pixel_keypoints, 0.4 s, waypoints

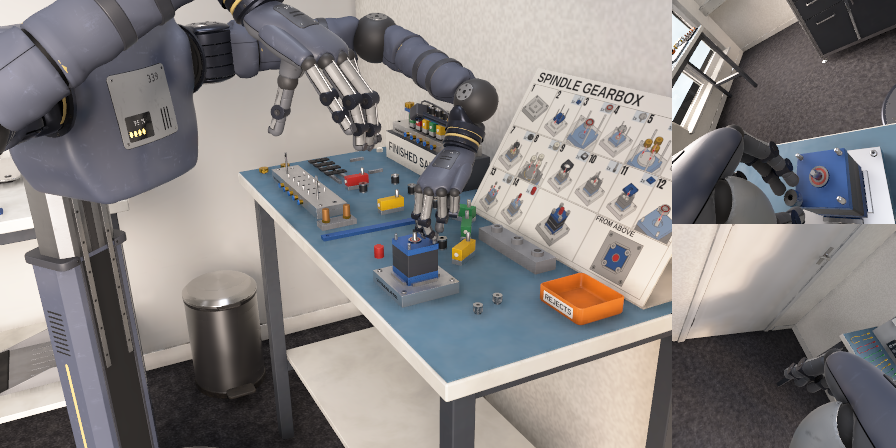R -15 -101 748, 5 92 38, 87 14 -47, 96, tips 15 -12 123, 21 106 124, 4 106 125, -13 107 122, -28 104 102. L 164 7 1169, 5 92 38, 63 -33 71, 17, tips 15 -30 124, 24 -63 125, 6 -63 125, -10 -41 66, -22 -39 60. Base. Camera 575, -5 -92 -38

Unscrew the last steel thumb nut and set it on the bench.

R478185499441352499533365499 L597405500607507488586508511t500500500i500500500m500500500r500500500l500500500 B500500500
